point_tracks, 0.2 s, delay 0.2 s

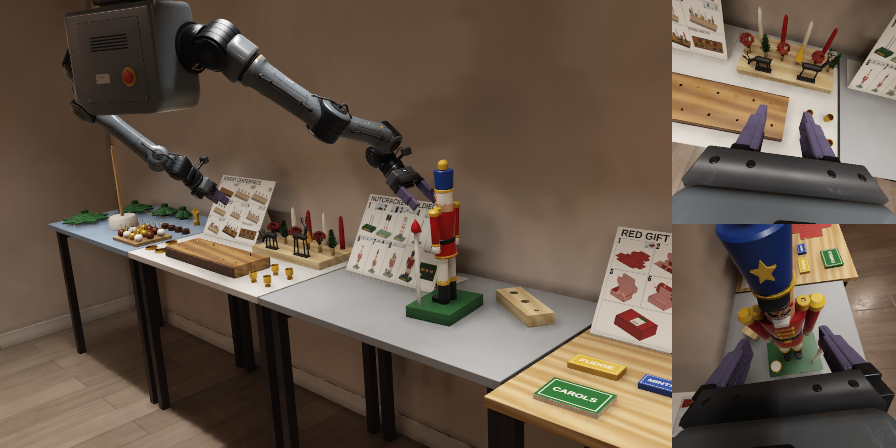R 262 -68 1976, 62 70 -36, -66 22 -71, 93. L -420 -87 2422, 57 50 66, 71 12 -70, 47. Base. Camera 1532, -7 -97 -23
0: (396.9, 172.8, 2.018)
1: (433.8, 196.4, 2.016)
2: (412.1, 203.9, 1.935)
10: (196.4, 181.2, 2.343)
11: (225.0, 199.8, 2.398)
12: (214.3, 198.2, 2.445)
base: (0.000, 0.000, 0.000)

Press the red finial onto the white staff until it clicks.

0: (406.5, 180.4, 2.008)
1: (443.4, 204.5, 2.001)
2: (420.7, 212.2, 1.924)
10: (196.4, 181.2, 2.343)
11: (225.0, 199.8, 2.398)
12: (214.3, 198.1, 2.445)
